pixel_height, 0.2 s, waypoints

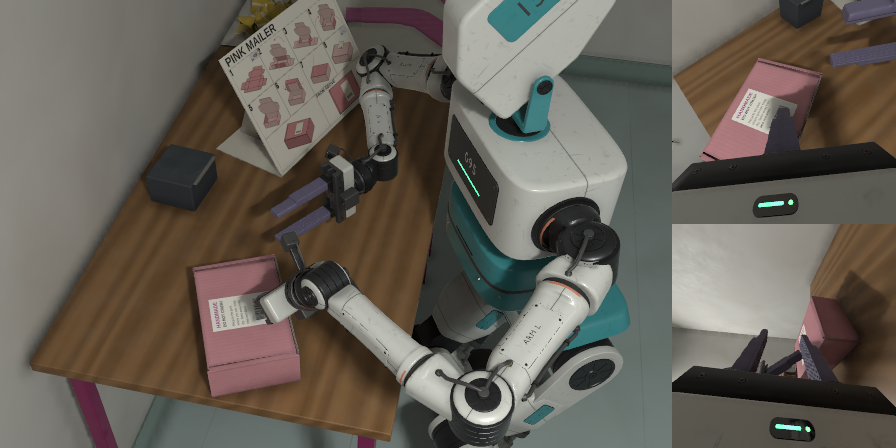R -104 1090 1105, -77 6 -63, 6 100 2, 60. L -128 1150 969, -44 74 51, 75 -1 66, 0. Base. Camera 1247, 0 70 71, 100 0 0

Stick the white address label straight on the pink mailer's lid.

R280224156 L266303085500500499500 B500500500
